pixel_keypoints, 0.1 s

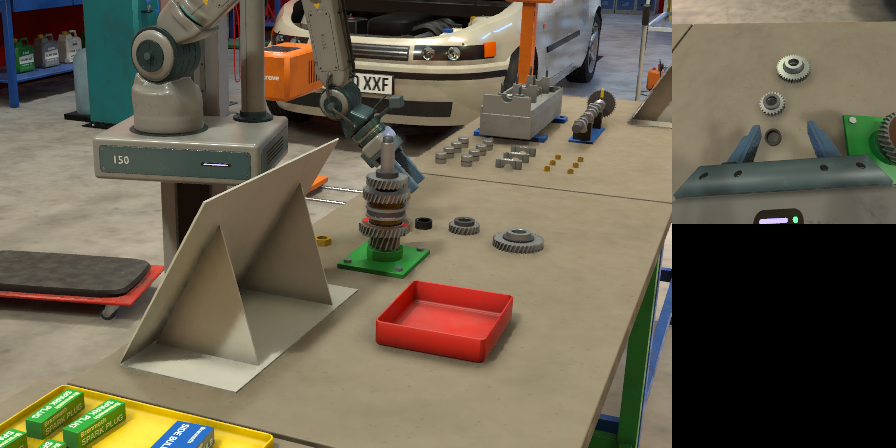R 159 -87 1973, 67 74 5, -25 29 -92, 66. Base. Camera 1420, 1 -95 -30

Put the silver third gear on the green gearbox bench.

R522355484567414483556431480 B500500500
